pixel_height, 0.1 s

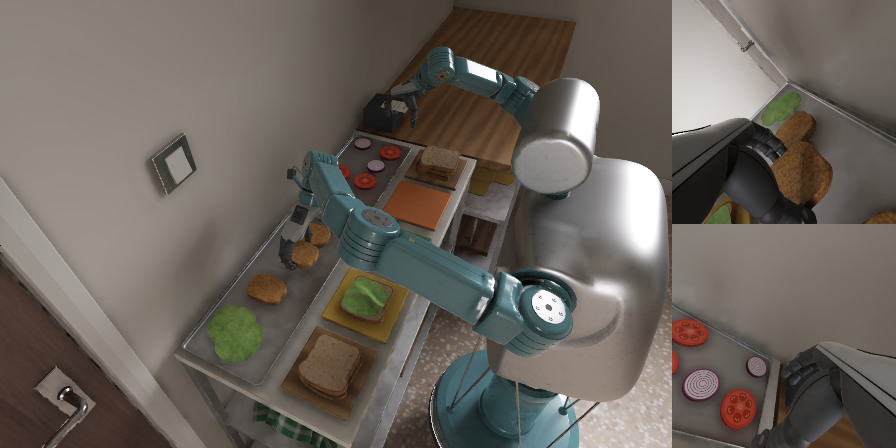R 167 719 1149, 0 100 0, -70 0 71, 78, tips 15 0 124, 21 93 126, 4 94 125. L -126 805 698, 0 100 0, 48 0 88, 70, tips 15 -2 125, 21 -86 125, 4 -88 125. Base. Camera 864, -3 71 70, 100 4 0

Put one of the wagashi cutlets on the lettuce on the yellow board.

R400117145500500500501t500500500i500500500m500499500 L298251061500500500485t500494500i500503500m500501500
